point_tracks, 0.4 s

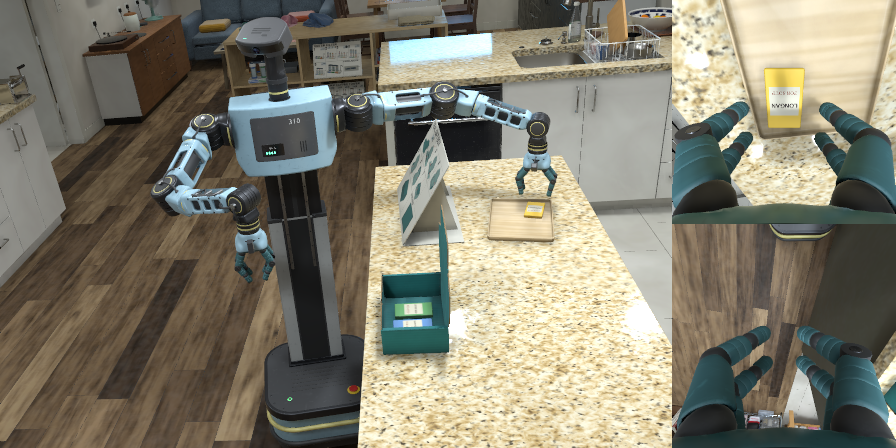R -213 133 1786, 10 88 46, 99 -14 5, 26, tips 19 -21 131, 19 21 131, -19 21 131, -19 -21 131. L 650 -113 2156, 10 88 47, -92 -9 37, 70, tips 19 43 131, 19 -43 131, -19 -43 131, -19 43 131. Base. Camera 1969, -10 -88 -46
0: (249.0, 233.4, 1.731)
1: (247.7, 273.5, 1.785)
2: (264.6, 271.1, 1.787)
3: (0.019, -0.021, 0.131)
4: (0.019, 0.021, 0.131)
5: (-0.019, 0.021, 0.131)
6: (-0.019, -0.021, 0.131)
10: (536.3, 154.2, 2.100)
11: (520.5, 187.4, 2.173)
12: (549.3, 189.4, 2.139)
13: (0.019, 0.043, 0.131)
14: (0.019, -0.043, 0.131)
15: (-0.019, -0.043, 0.131)
16: (-0.019, 0.043, 0.131)
base: (0.000, 0.000, 0.000)

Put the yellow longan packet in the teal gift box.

0: (249.2, 233.2, 1.731)
1: (247.8, 273.3, 1.785)
2: (264.8, 270.9, 1.787)
3: (0.019, -0.020, 0.130)
4: (0.019, 0.021, 0.130)
6: (-0.019, -0.020, 0.131)
10: (534.4, 167.3, 2.106)
11: (520.3, 200.2, 2.177)
12: (545.7, 202.0, 2.148)
13: (0.019, 0.039, 0.131)
14: (0.019, -0.039, 0.131)
15: (-0.019, -0.039, 0.131)
16: (-0.019, 0.039, 0.131)
